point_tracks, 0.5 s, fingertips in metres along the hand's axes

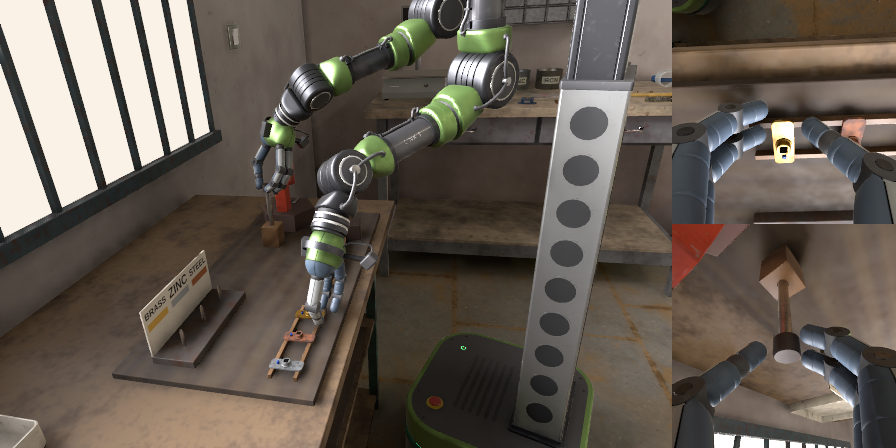R -156 -89 1029, -24 96 11, 72 25 -65, 27, tips 0 -23 145, 12 21 147, -12 21 147. L -21 149 790, -4 90 44, -36 40 -85, 27, tips 0 23 145, 12 -21 147, -12 -22 147. Base. Camera 1300, -6 -91 -42
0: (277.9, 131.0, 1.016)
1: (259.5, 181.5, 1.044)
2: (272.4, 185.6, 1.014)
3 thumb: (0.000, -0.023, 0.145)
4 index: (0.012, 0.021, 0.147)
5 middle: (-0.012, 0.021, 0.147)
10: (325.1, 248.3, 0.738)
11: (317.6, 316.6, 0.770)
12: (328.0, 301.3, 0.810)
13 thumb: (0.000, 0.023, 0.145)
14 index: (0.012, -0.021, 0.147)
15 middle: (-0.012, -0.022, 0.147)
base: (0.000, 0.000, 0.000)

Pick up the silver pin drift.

0: (278.0, 131.1, 1.016)
1: (261.7, 182.2, 1.039)
2: (270.3, 185.0, 1.019)
3 thumb: (0.000, -0.015, 0.145)
4 index: (0.012, 0.013, 0.147)
5 middle: (-0.012, 0.012, 0.147)
10: (325.2, 248.7, 0.738)
11: (319.8, 314.1, 0.778)
12: (326.4, 304.3, 0.803)
13 thumb: (0.000, 0.014, 0.146)
14 index: (0.012, -0.012, 0.147)
15 middle: (-0.012, -0.011, 0.147)
